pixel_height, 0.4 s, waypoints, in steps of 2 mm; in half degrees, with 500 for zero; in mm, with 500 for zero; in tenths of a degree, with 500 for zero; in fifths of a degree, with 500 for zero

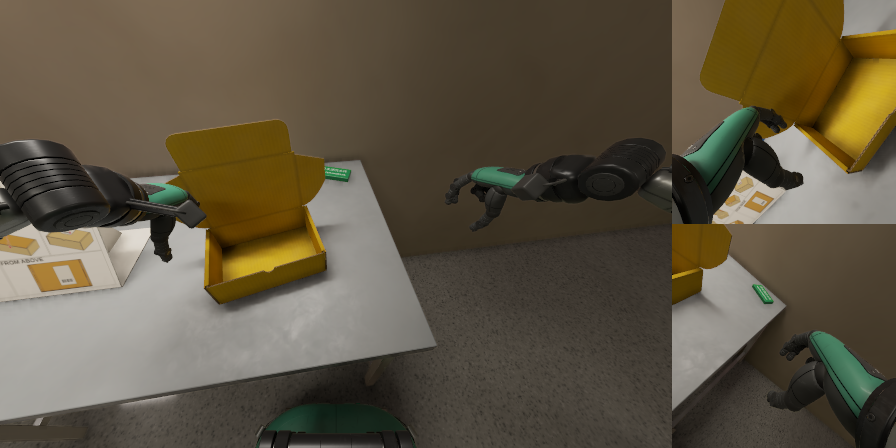R 271 329 344, -10 99 10, -32 -13 94, 60, tips 15 10 124, 23 85 126, 6 84 125, -10 40 66, -22 39 59. L -289 315 268, -27 96 1, -2 1 -100, 77, tips 15 -1 124, 24 -92 125, 6 -93 125, -10 -41 66, -22 -40 60. Base. Head 0 38. Camera 1270, 0 73 68, 100 0 0

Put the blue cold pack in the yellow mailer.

R463211470t500500500i500500500m499500500r500500500l500500500 L178233478500500500501t500500500i500500500m500500500r500500500l500500499 B502503483 E496500
